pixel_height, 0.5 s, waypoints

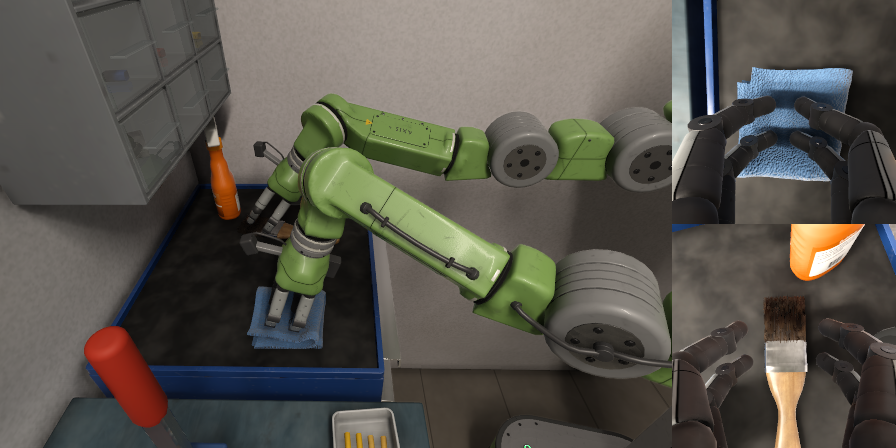R -149 449 626, -54 83 15, 27 -1 96, 64, tips 18 -40 147, 18 39 146, -18 40 147, -18 -40 146. L -89 463 376, -34 94 0, 2 1 100, 16, tips 18 17 145, 18 -15 145, -18 -14 145, -18 14 145. Camera 502, -1 61 79, 100 1 0

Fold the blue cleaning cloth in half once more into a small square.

R267212053500500500501t500500500i500500500m500500499r500500500 L296308031501499504504t500502502i500497502m500495503r500506503
